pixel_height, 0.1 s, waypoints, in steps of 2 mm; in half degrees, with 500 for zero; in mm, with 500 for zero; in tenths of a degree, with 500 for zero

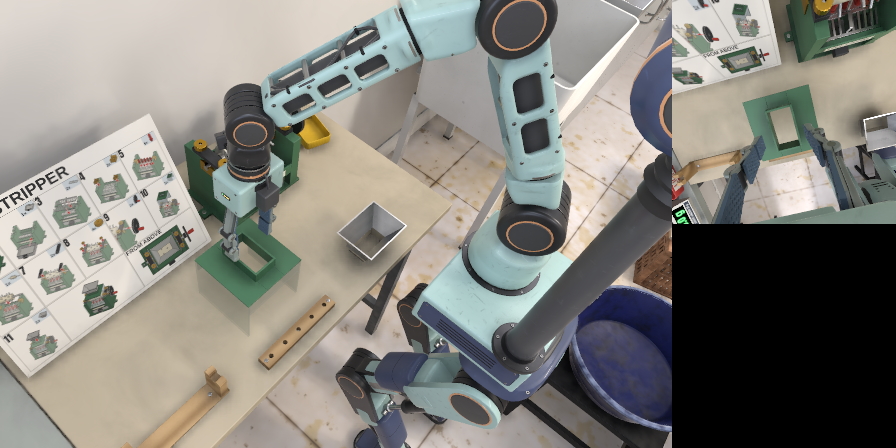R -50 788 546, 0 100 -1, 64 0 77, 68. Base. Camera 1749, 11 80 60, 99 -13 0

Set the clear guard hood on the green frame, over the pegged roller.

R248243469 B500500501
